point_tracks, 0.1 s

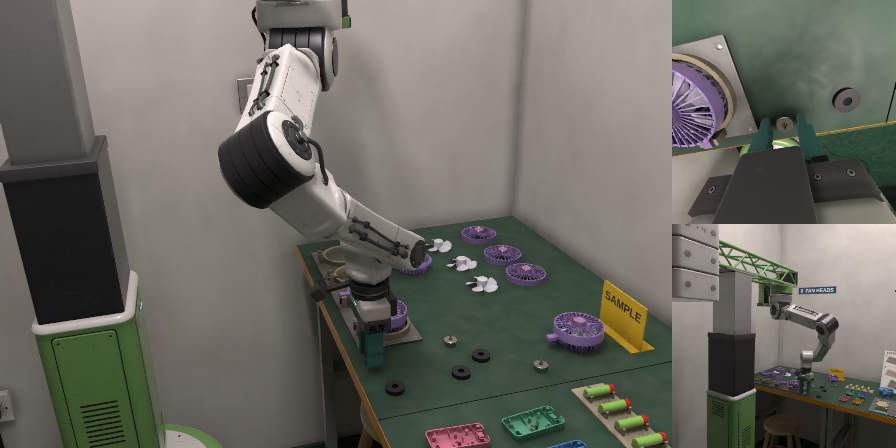R 63 233 1144, 4 92 38, 23 36 -90, 36. Base. Camera 672, -4 -93 -38
0: (368.2, 293.4, 1.098)
1: (365.5, 343.7, 1.169)
2: (374.1, 360.7, 1.118)
base: (0.000, 0.000, 0.000)

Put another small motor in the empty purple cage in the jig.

0: (368.0, 295.1, 1.099)
1: (366.8, 347.7, 1.163)
2: (372.8, 359.5, 1.127)
